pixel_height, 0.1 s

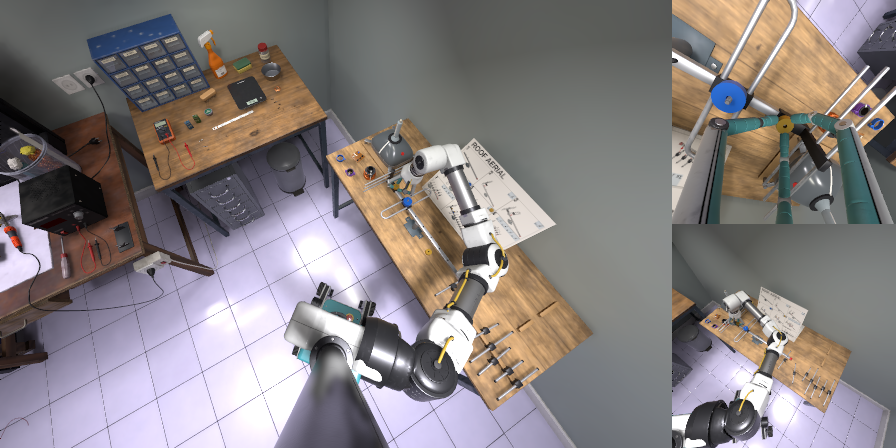R 264 936 538, -12 97 22, -55 -25 80, 22, tips 0 -16 197, 15 9 199, -15 10 200. Base. Camera 1035, 0 93 36, 100 0 0

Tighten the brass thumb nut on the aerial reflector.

R396186099500500501502t500498500i502501500m499501500 B500500500
